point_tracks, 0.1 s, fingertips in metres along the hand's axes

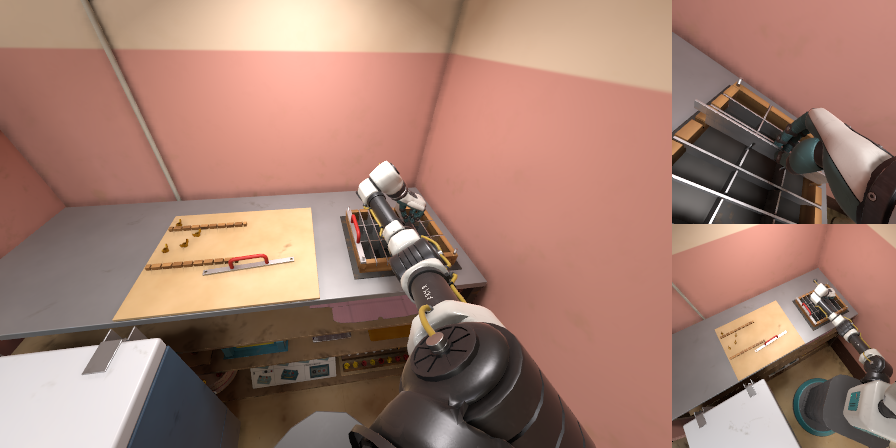R 259 -18 856, 6 74 67, 99 -11 5, 0, tips 15 39 125, 25 53 126, 6 53 125, -10 43 56, -22 42 51. Base. Head -45 38. Camera 630, 2 -77 -64
0: (413.1, 189.9, 0.776)
1: (405.0, 218.3, 0.855)
2: (410.4, 217.7, 0.856)
3 thumb: (0.015, 0.039, 0.125)
4 index: (0.025, 0.053, 0.126)
5 middle: (0.006, 0.053, 0.125)
6 ring: (-0.010, 0.043, 0.056)
7 little: (-0.022, 0.042, 0.051)
base: (0.000, 0.000, 0.000)
head: (-0.794, 0.665)

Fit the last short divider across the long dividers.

0: (413.2, 191.0, 0.778)
1: (405.1, 219.3, 0.857)
2: (410.6, 218.6, 0.858)
3 thumb: (0.016, 0.047, 0.122)
4 index: (0.023, 0.049, 0.124)
5 middle: (0.006, 0.049, 0.123)
6 ring: (-0.010, 0.043, 0.055)
7 little: (-0.021, 0.041, 0.051)
